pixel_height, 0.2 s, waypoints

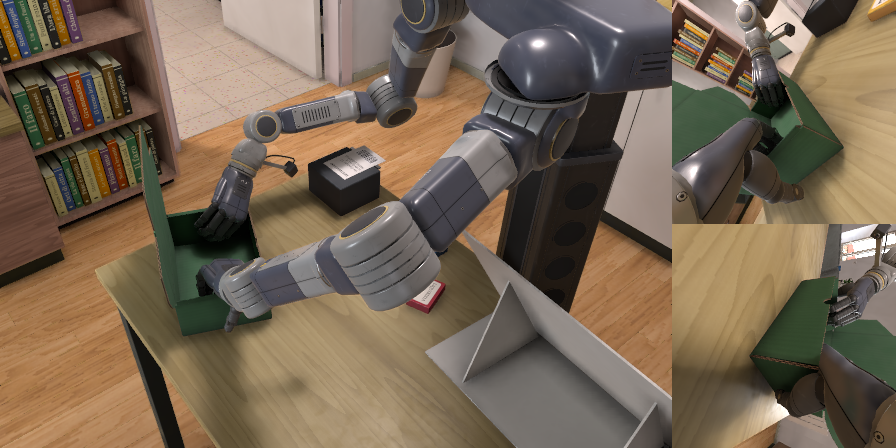R -263 881 1004, -67 74 -6, 18 8 -98, 5, tips 12 37 123, 21 57 124, 4 58 124, -12 59 121, -27 57 109. L -204 858 782, -32 94 9, 24 17 -95, 47, tips 15 -6 126, 21 -67 125, 4 -67 125, -12 -64 122, -27 -65 109. Base. Camera 903, -1 65 76, 100 1 0

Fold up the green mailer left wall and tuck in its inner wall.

R211231020500500500495t504513496i500495498m500499500r500501500l500501500 L224305043500499499485t500491499i500509498m500505499r500501500l500503500 B500500500
